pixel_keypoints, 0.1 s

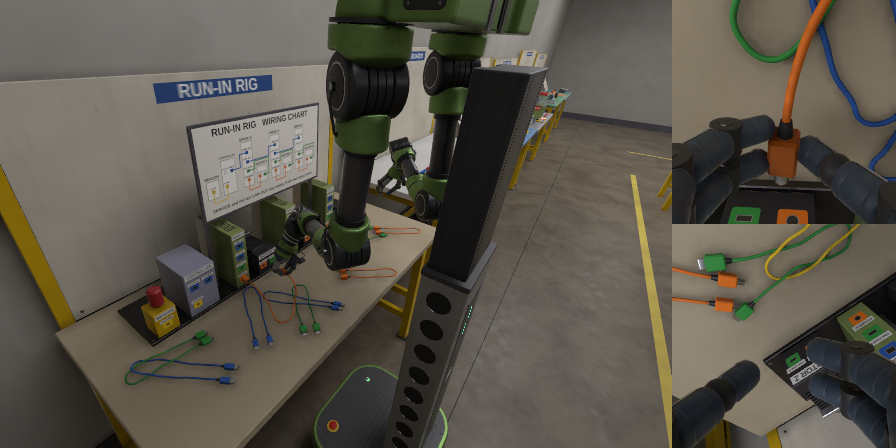R 217 -142 1460, -42 68 60, -84 -3 -54, 28, tips 0 -23 146, 12 22 147, -12 22 147. L -190 174 1220, -15 75 64, -70 38 -61, 13, tips 0 15 145, 12 -14 146, -12 -15 146. Base. Camera 843, 5 -87 -50

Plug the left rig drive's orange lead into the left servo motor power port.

R562420500t500500500i500501500m500500500 L440533520438568523442564517t500486494i500511496m500512496 B500500500
